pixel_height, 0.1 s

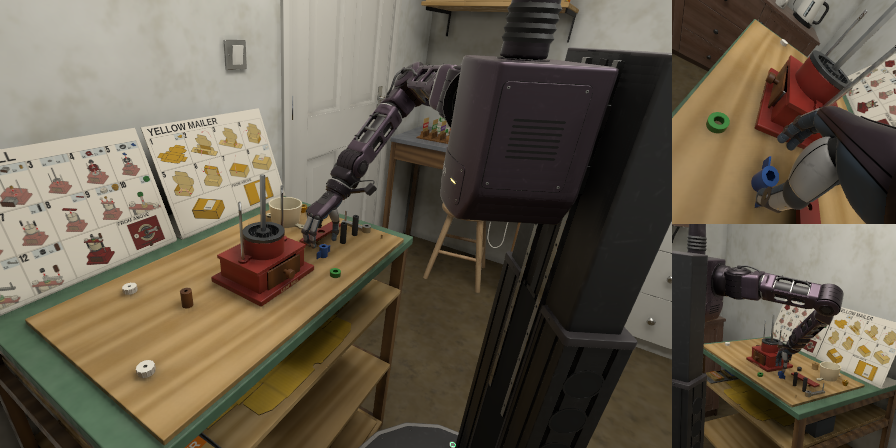R -10 461 871, 2 100 -9, -79 -4 -61, 54, tips 13 6 104, 20 72 106, 5 73 105, -8 34 55, -18 33 49. Base. Camera 523, 2 43 90, 100 -5 0

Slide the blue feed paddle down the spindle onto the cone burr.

R321237064497492492500t500500500i500500500r500499500l500500500 B500500500
